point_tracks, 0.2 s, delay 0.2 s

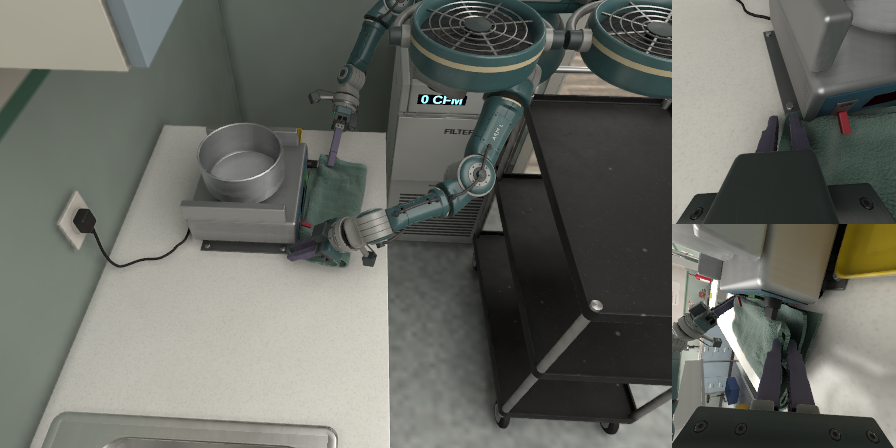R -13 -154 1207, -23 97 -12, -11 10 99, 6. L -90 62 1052, -71 25 66, 22 -81 54, 14. Camera 1796, 0 -62 -79
0: (340.6, 117.0, 1.222)
1: (330.3, 160.6, 1.194)
2: (329.3, 163.0, 1.220)
10: (332.4, 238.5, 0.972)
11: (296.0, 244.7, 1.061)
12: (291.8, 257.6, 1.042)

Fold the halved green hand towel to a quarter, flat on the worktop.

0: (340.6, 117.0, 1.222)
1: (330.3, 160.6, 1.194)
2: (329.3, 163.0, 1.221)
10: (331.8, 239.3, 0.971)
11: (295.5, 245.4, 1.060)
12: (291.3, 258.4, 1.041)
